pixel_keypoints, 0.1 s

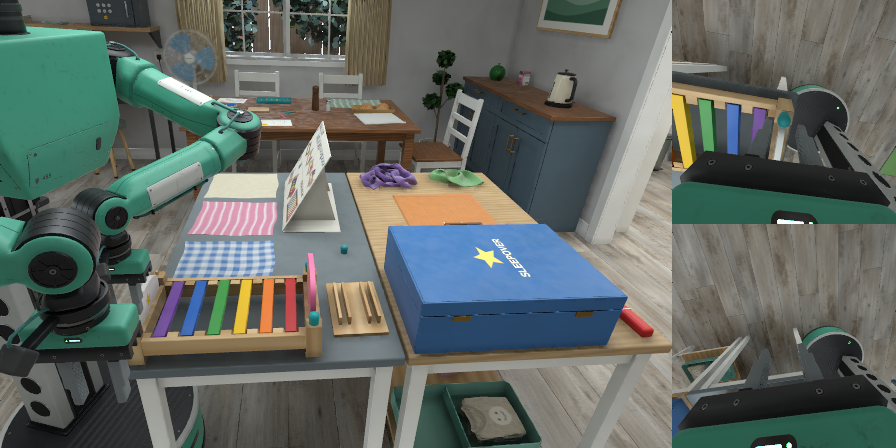R -296 211 538, -5 89 46, -99 1 -12, 40. L -407 162 826, -4 88 47, -99 1 -10, 36. Base. Camera 688, 4 -88 -47

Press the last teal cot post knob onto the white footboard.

R245636500 L285518498282599499311597499 B500500500
